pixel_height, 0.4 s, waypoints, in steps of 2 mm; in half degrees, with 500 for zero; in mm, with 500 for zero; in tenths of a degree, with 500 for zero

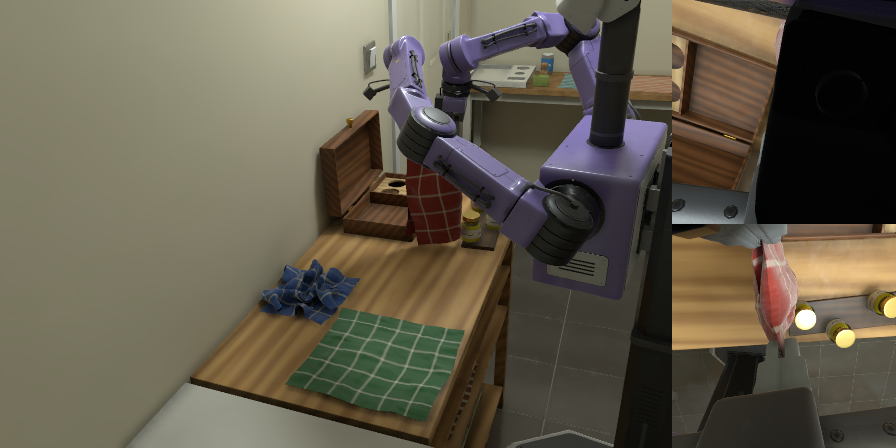R 242 544 1482, -5 99 9, 26 -7 96, 3. L 145 545 1509, 6 100 6, -25 8 -97, 3. Base. Camera 1642, -3 45 89, 100 7 0

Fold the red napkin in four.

R453159534496519500497 L410155534497519500501 B500500500
